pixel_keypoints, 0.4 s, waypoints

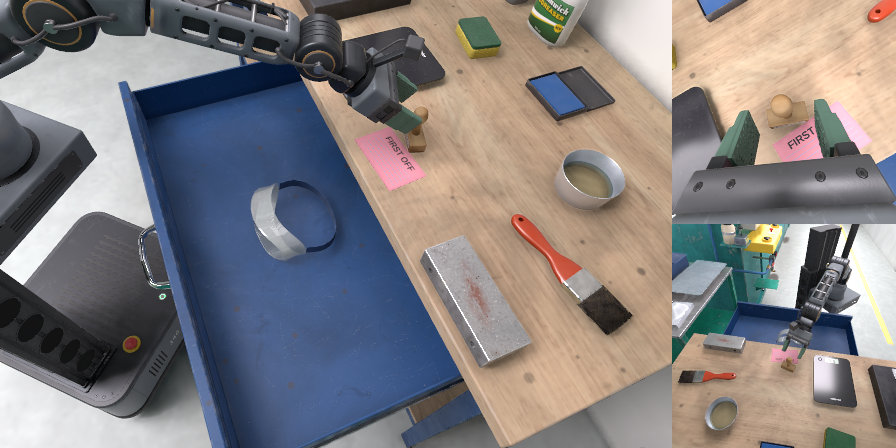R 119 -197 768, 77 32 56, 1 86 -50, 62. Camera 793, 5 -51 -86

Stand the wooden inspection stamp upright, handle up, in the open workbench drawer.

R538286525586324510588350537
